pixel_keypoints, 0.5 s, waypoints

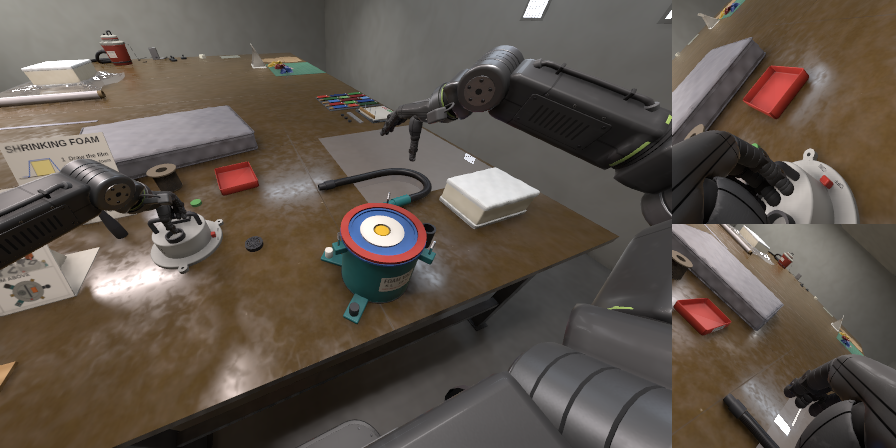R 142 -184 514, -14 56 82, -53 -74 41, 81, tips 13 -10 103, 18 89 104, 3 90 105, -11 90 102, -24 88 86. L -401 -4 568, 1 73 69, 18 67 -72, 41, tips 13 -13 104, 17 -66 105, 3 -67 105, -10 -67 102, -23 -69 92. Base. Head -21 43. Camera 570, 0 -73 -68

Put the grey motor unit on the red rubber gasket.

R584297500t500500500m500500500r500500500 L269445501299518497306492503t500500500i500500500m500500500l500500500 E500500
